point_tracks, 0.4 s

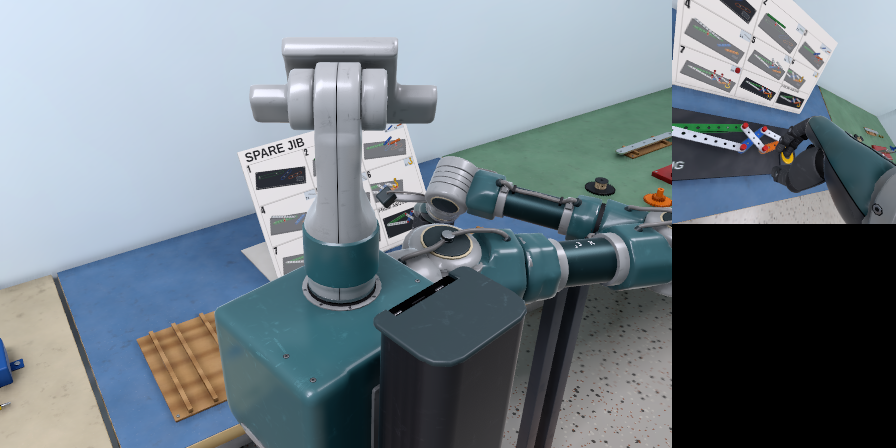R 165 51 1181, 2 85 53, -5 -53 85, 21, tips 15 29 125, 24 64 126, 6 65 125, -10 41 65, -21 39 59. Base. Camera 1615, -2 -85 -53
0: (427.7, 194.1, 1.117)
1: (426.0, 256.6, 1.164)
2: (422.4, 244.2, 1.198)
3: (0.015, 0.029, 0.125)
4: (0.024, 0.064, 0.126)
5: (0.006, 0.065, 0.125)
6: (-0.010, 0.041, 0.065)
7: (-0.021, 0.039, 0.059)
base: (0.000, 0.000, 0.000)

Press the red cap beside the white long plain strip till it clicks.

done
